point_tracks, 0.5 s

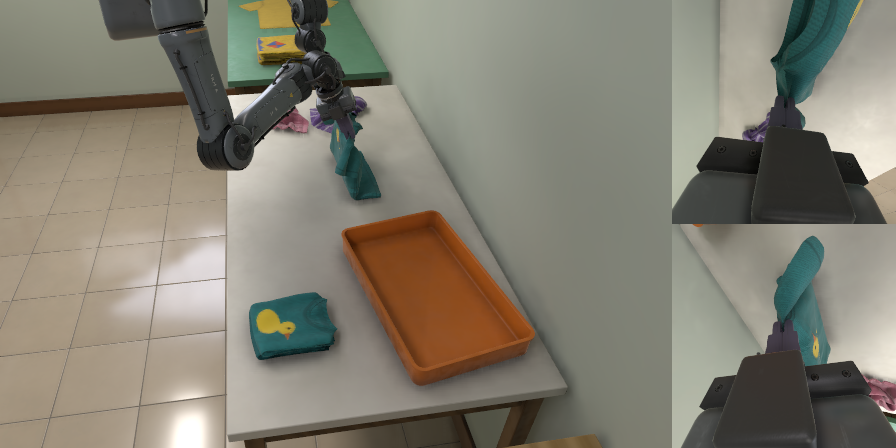R 37 -247 1456, 38 68 63, -93 28 26, 3. L 8 -363 1601, 38 68 63, -88 48 1, 3. Base. Camera 933, 0 -78 -63
0: (331.9, 95.6, 1.380)
1: (352.7, 130.8, 1.453)
2: (344.6, 133.5, 1.459)
10: (321.8, 67.0, 1.525)
11: (334.1, 103.5, 1.601)
12: (340.9, 99.8, 1.601)
base: (0.000, 0.000, 0.000)

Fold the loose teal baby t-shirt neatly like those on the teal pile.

0: (301.3, 123.9, 1.418)
1: (327.2, 154.2, 1.488)
2: (320.5, 157.3, 1.495)
10: (294.5, 93.3, 1.562)
11: (312.5, 125.7, 1.636)
12: (318.1, 121.8, 1.635)
